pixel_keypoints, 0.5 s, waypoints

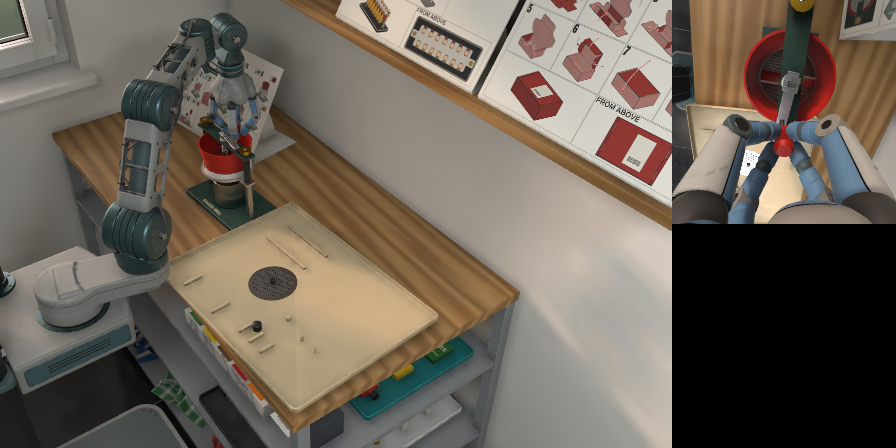R -249 -236 1870, -2 76 66, 100 0 3, 17, tips 0 -17 157, 17 0 157, 0 18 158, -19 0 158. Base. Camera 1263, 1 -78 -63

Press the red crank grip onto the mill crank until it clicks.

R395300504394363504403362504t500505498i493500497m498490495r509500496 B500500500
